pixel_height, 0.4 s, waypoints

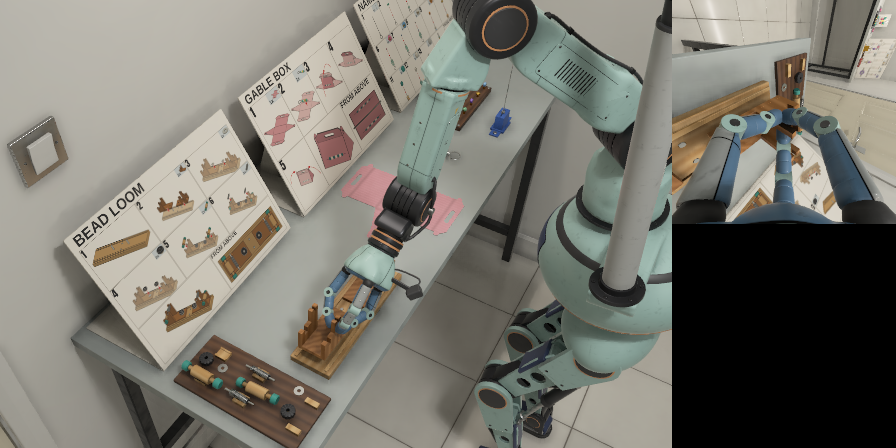R 4 979 732, -49 61 -63, -69 -71 -15, 4, tips 0 -9 145, 6 1 145, -13 7 146. Base. Camera 1070, 0 71 71, 100 0 0

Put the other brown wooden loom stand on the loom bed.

R339328081500500500496t500508496i486496492m515491491
